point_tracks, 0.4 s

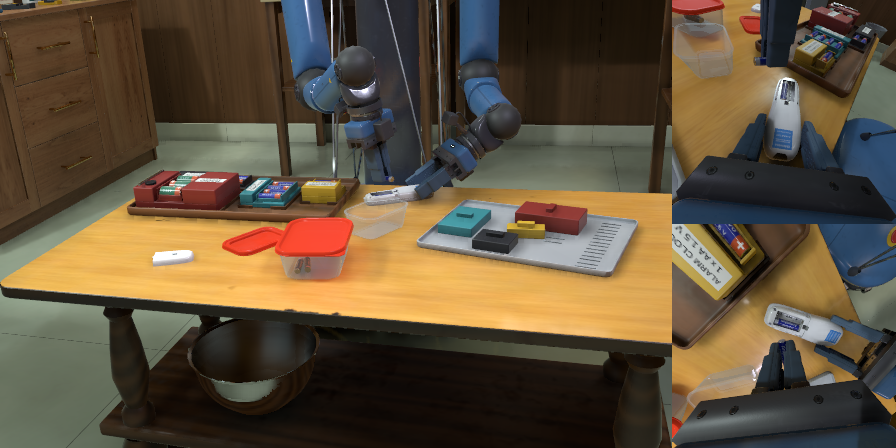R 91 -101 1464, 25 89 39, 68 -45 58, 9. L 171 -78 1524, -79 61 3, -23 -33 91, 49. Base. Camera 505, -6 -93 -36
0: (366.6, 116.6, 1.418)
1: (375.8, 175.8, 1.456)
2: (385.0, 170.0, 1.473)
10: (462.5, 150.7, 1.521)
11: (411.6, 181.2, 1.556)
12: (422.4, 190.7, 1.493)
base: (0.000, 0.000, 0.000)

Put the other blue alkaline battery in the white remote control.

0: (364.5, 119.2, 1.448)
1: (380.1, 175.5, 1.485)
2: (379.3, 172.2, 1.504)
10: (462.4, 150.8, 1.521)
11: (412.3, 182.0, 1.552)
12: (421.6, 190.1, 1.497)
